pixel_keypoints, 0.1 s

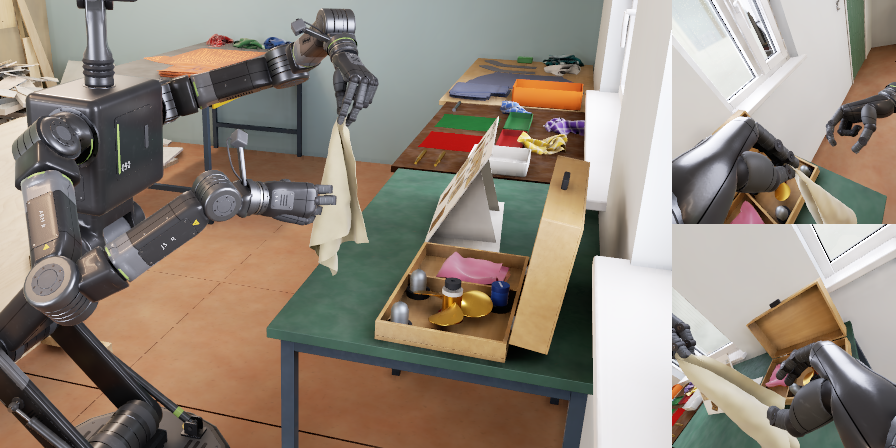R -43 -61 1447, 32 -6 95, 94 14 -31, 35, tips 15 22 125, 23 72 125, 6 72 125, -10 40 66, -21 39 60. L 18 -213 1521, -14 99 9, -56 -16 81, 0, tips 15 -43 125, 26 -50 126, 8 -49 126, -10 -43 56, -22 -42 51. Base. Camera 1556, 2 -93 -36

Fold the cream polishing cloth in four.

R457455500466450500489455503t500500500m500500500r500500500l500500500 L517253502505341502509342501t501481492i494511495m497509494r500500500l501501501
